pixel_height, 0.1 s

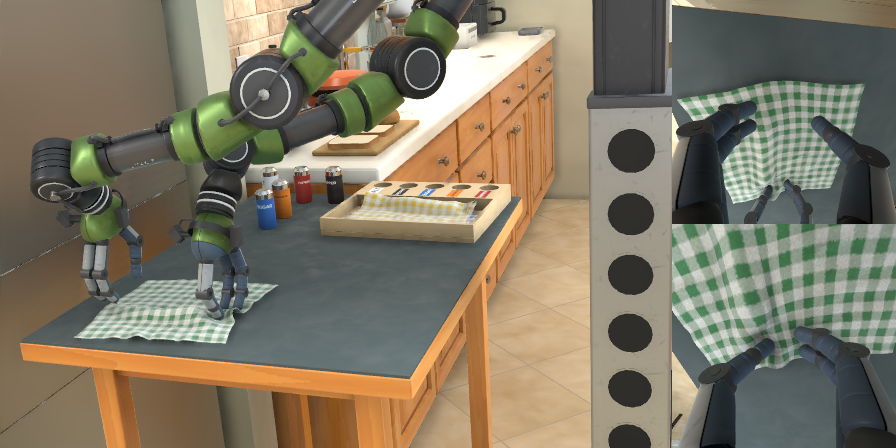R -221 508 1281, 0 100 0, 39 0 92, 23, tips 0 -19 145, 12 19 147, -12 23 146. L -393 477 1346, 5 99 12, 40 -13 91, 60, tips 0 39 145, 12 -38 147, -12 -38 147. Base. Camera 525, -3 29 96, 100 9 0

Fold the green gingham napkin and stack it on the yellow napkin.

R223307014500500500477t500525487i500478491m500476492 L120281048500500500501t500500500i500500500m500500500 B500500500
